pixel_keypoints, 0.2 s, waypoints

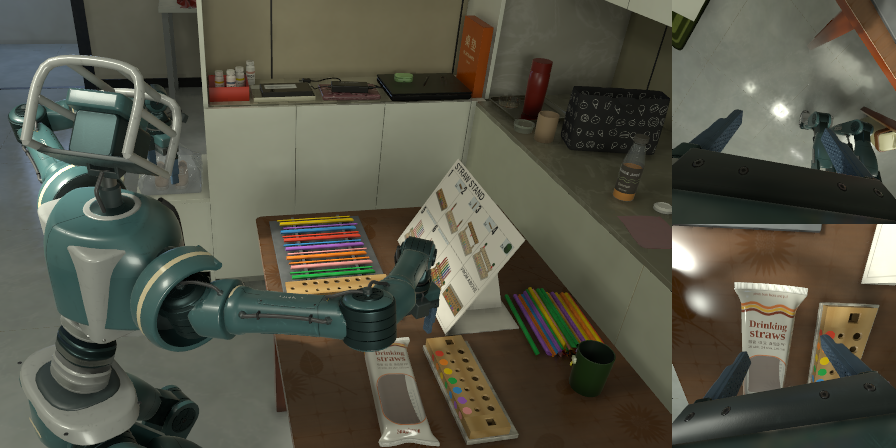R 153 236 1359, -5 85 52, 89 -20 40, 98. L -473 -144 1723, -4 85 52, 67 41 -62, 110. Base. Camera 1766, 4 -85 -52

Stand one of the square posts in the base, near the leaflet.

R575595500 L323360500 B500500500
